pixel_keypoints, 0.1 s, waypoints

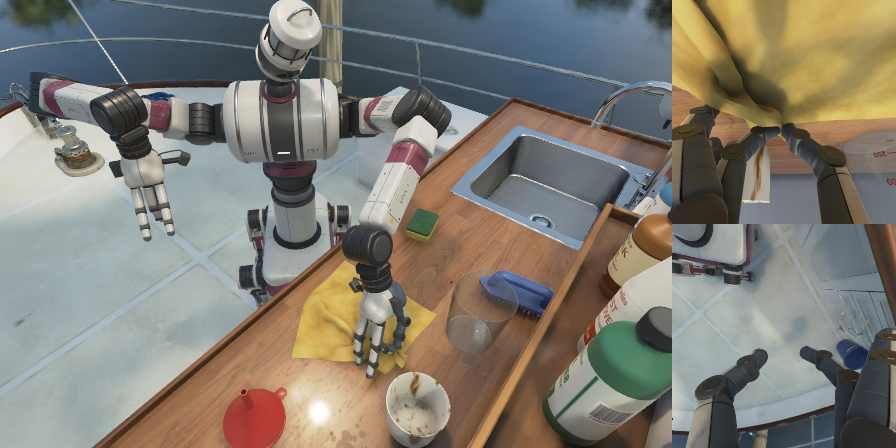R -394 -37 872, 1 73 68, 31 64 -70, 37, tips 0 -28 145, 23 100 131, 0 26 147, -23 100 131. L 121 247 802, 27 89 37, 81 -42 41, 0, tips 0 6 146, 23 -77 145, 0 -11 148, -23 -83 143. Camera 762, 0 -73 -69

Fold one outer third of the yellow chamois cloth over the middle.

R318421493338477491334498494t500500501i500502498m500500500r500502498 L544605500562672501552681498t500486493i500500500m500521490r500495496
